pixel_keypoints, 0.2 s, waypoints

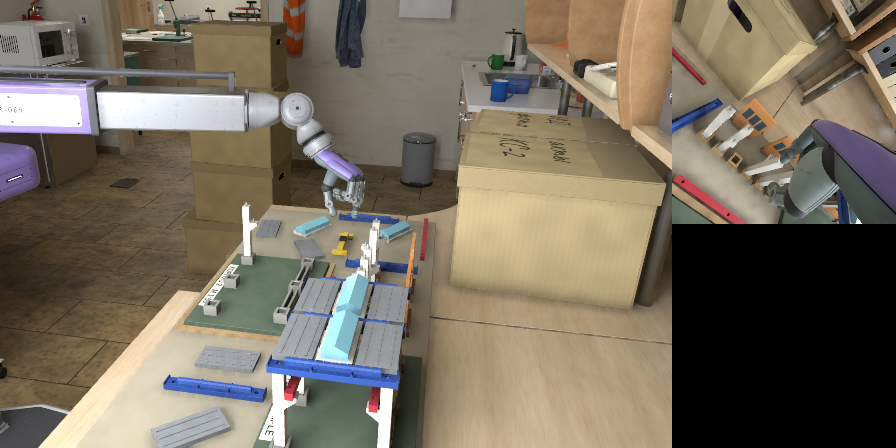R 18 -26 1235, -7 98 20, 98 10 -16, 13, tips 15 25 122, 15 70 123, 6 36 86, -9 31 78, -18 32 70. Base. Camera 673, 2 -92 -38

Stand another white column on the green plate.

R529416484516501481535503480t500500500i500500500m500500500r500500499l500500500 B500500500
